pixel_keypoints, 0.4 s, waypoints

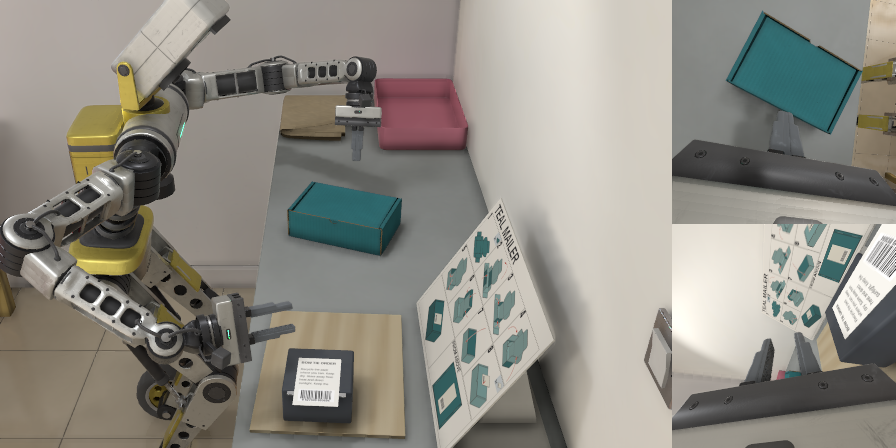R -87 163 1307, 94 -16 30, 12 98 17, 30. L 51 -168 1851, -5 99 13, -99 -6 9, 0. Base. Camera 1001, 0 -85 -53

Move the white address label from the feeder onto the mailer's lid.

R351706471423689435424724449 B500500500
